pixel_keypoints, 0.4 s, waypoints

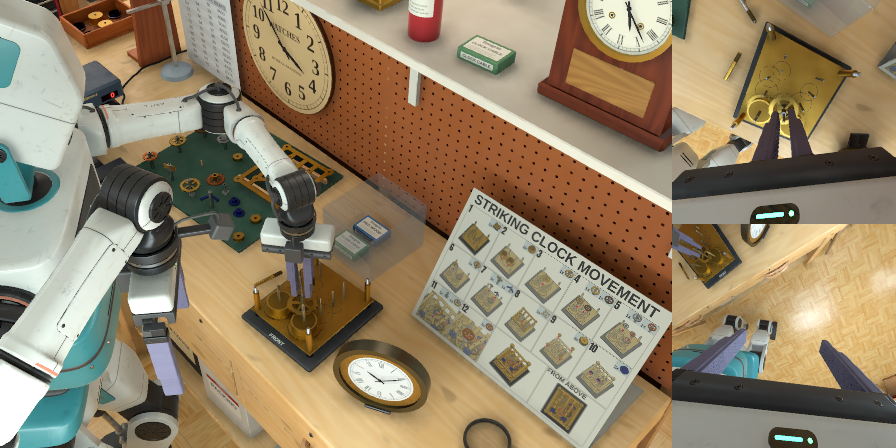R -211 155 969, 1 71 70, 10 70 -71, 128. L -67 127 1433, 1 71 70, 98 11 -13, 15. Base. Camera 1199, -1 -71 -70

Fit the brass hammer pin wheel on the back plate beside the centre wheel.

R324584501 L445472488460541489437537490 B500500500
